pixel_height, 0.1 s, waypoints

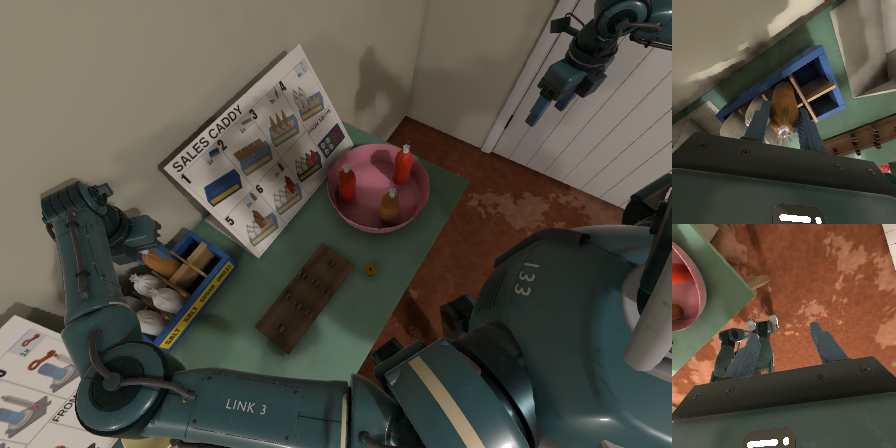R 410 531 513, -1 100 1, 87 0 49, 70. L -406 617 243, 1 100 1, 98 -1 21, 37. Base. Camera 762, -5 89 45, 100 5 0

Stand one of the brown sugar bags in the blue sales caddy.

R546110231 L162261106500501501495 B500500500
